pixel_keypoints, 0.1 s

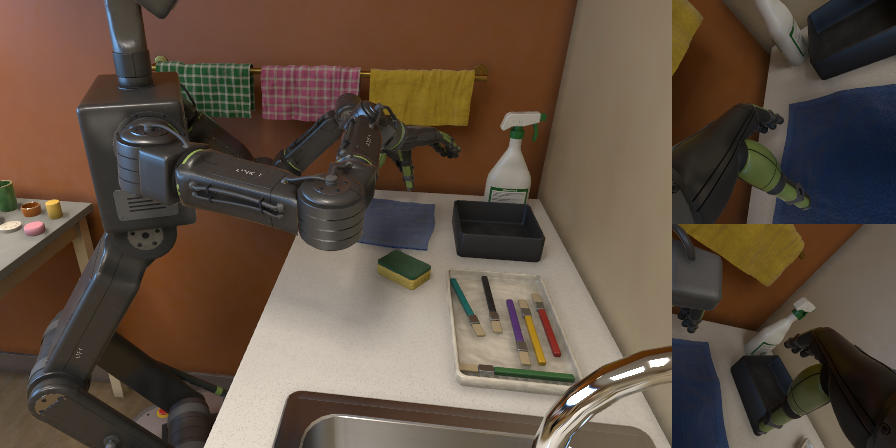R 199 -120 1085, 41 71 57, 70 -64 30, 96, tips 15 -12 123, 21 106 124, 4 106 125, -13 107 122, -28 104 102. L 133 -100 1284, -1 89 46, -96 13 -25, 96, tips 15 12 123, 21 -106 124, 4 -106 125, -13 -107 122, -28 -104 102. Base. Camera 1483, 0 -89 -46

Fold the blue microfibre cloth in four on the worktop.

R575360499564451500607416494t500500500i500500500r500500500 L553373500530444500571437500 B500500500
